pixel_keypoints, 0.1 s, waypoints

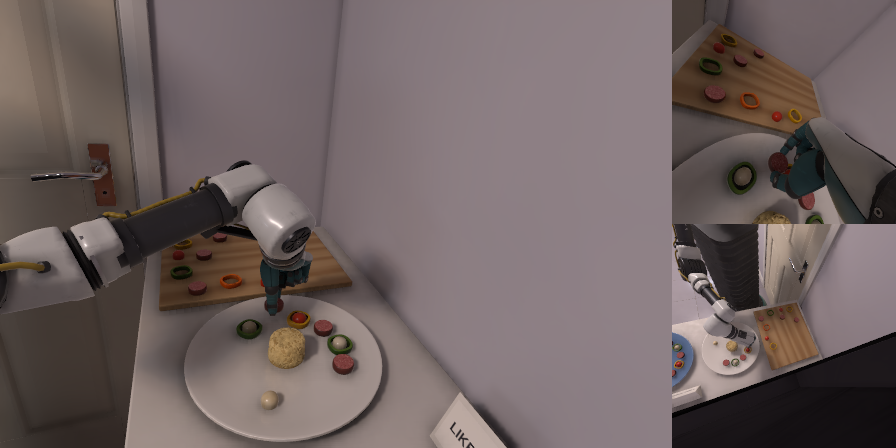R -106 133 641, -12 91 39, 2 -39 92, 16, tips 15 25 124, 15 67 125, 6 44 67, -10 41 59, -22 41 53. Base. Camera 432, 11 -91 -39

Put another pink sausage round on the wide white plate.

R444537509439633519440622498t500505499i501495499m500500500r500500501l500500500 B500500500
